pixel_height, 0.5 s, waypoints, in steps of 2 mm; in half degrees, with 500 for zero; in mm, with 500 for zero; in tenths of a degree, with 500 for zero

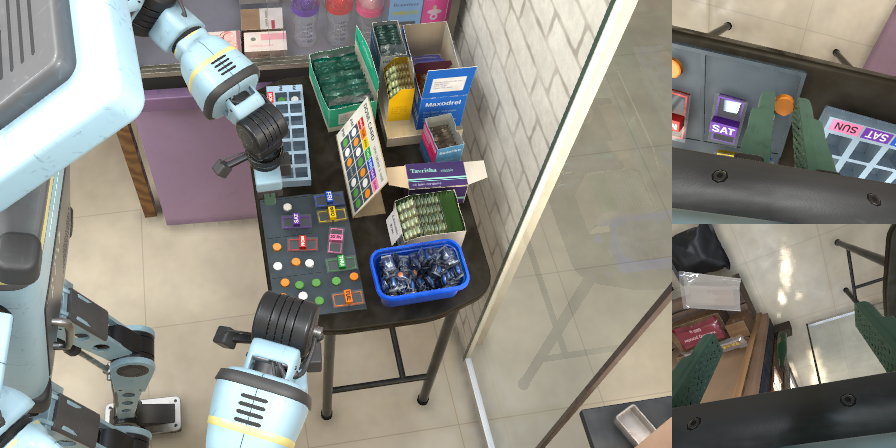R -41 1117 413, 0 100 0, -6 0 100, 110. L -102 1317 877, 1 100 1, -16 -1 99, 16. Base. Camera 2066, 2 85 52, 100 -2 0

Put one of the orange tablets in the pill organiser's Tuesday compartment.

R289382475 L289116379499500500497 B500500500
